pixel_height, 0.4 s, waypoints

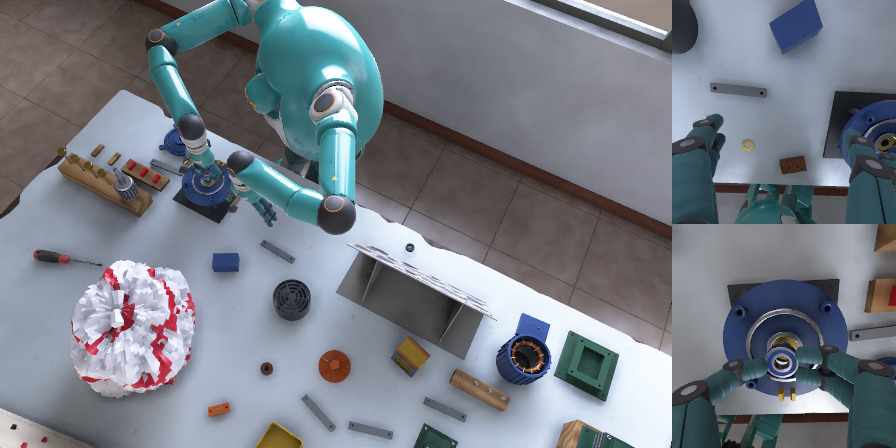R -350 1430 906, 0 100 -2, -88 1 47, 26, tips 0 -25 130, 12 19 131, -12 18 131. L -198 1378 760, 0 100 1, -88 -1 48, 126, tips 0 75 146, 12 -74 147, -12 -74 147. Base. Camera 1529, 3 89 46, 100 -4 0

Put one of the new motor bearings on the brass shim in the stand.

R206177079498500498485t500505498i500496498m500496498 L249208151t500500500i500500500m500500500 B500500500
